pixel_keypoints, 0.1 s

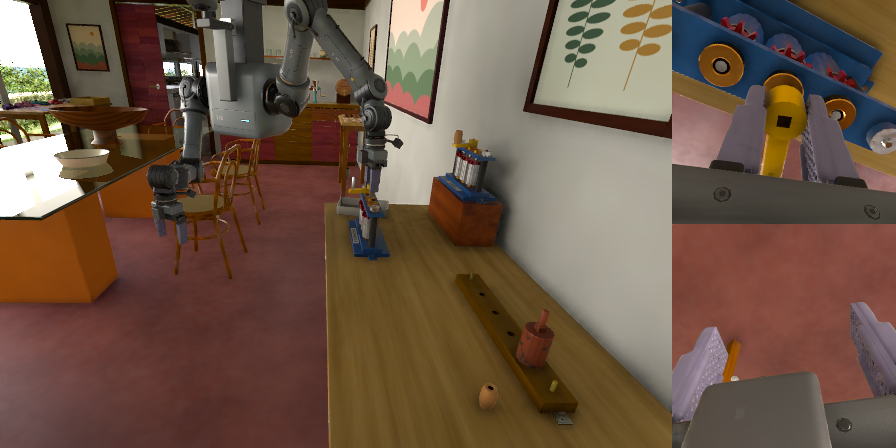R -552 41 1160, -4 92 40, -88 -22 42, 94. L 112 -118 1084, -3 92 40, 30 39 -87, 29. Base. Camera 1303, 4 -92 -40

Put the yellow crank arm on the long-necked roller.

R331467501 L537391505536450509531445500 B500500500
